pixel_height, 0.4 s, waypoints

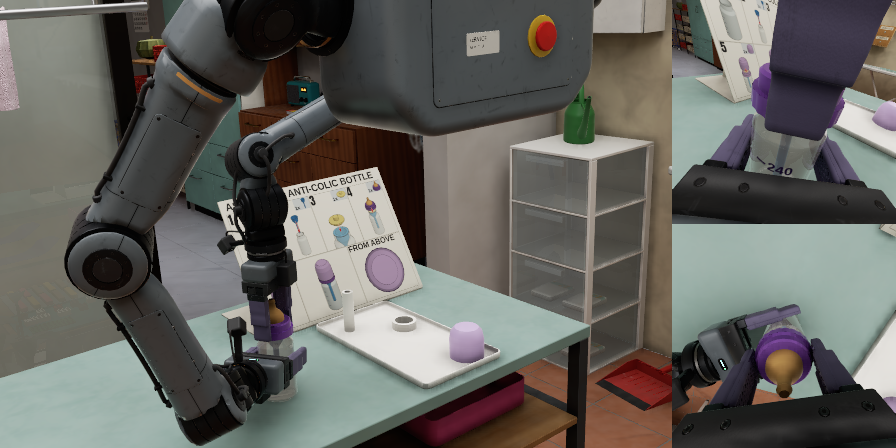R -138 522 1189, 0 100 0, 41 0 91, 63. L -131 587 1207, 33 14 93, 94 0 -34, 65. Base. Camera 654, -2 28 96, 100 6 0

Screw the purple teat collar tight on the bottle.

R273324132500601500490 L280353067500500499491 B500500500
